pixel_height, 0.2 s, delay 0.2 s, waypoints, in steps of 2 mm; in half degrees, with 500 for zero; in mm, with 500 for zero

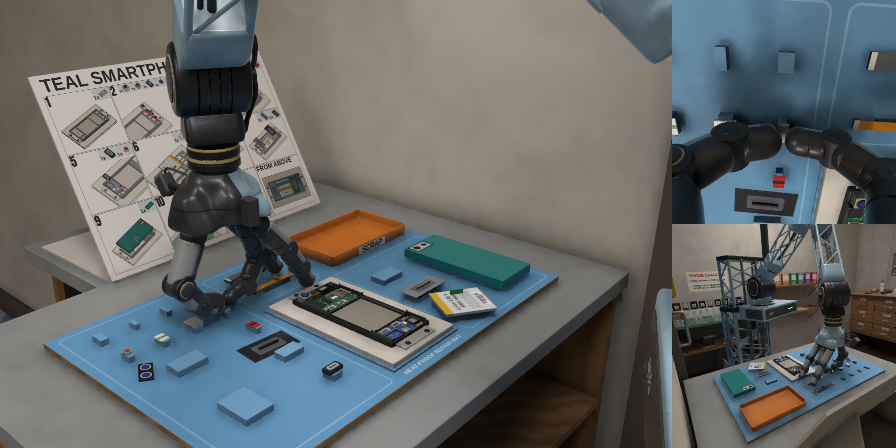R -138 424 805, 0 100 0, 66 0 75, 2, tips 0 -14 158, 30 116 164, 0 11 160, -30 115 165. Camera 1308, 0 37 93, 100 0 0

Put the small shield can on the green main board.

R237291451500501500499t500502500i500495503m500498498r500496503
